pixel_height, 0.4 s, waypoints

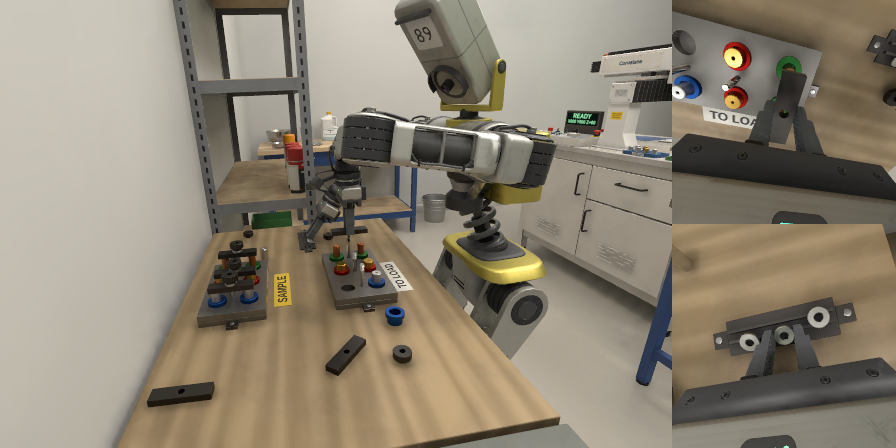R -100 417 1095, -57 82 -9, -16 0 99, 25. L 21 327 888, 0 100 0, -16 0 99, 26. Base. Camera 440, -1 33 94, 100 4 0

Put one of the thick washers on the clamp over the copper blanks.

R310233022500500500475 L348230105500500500490 B500500500
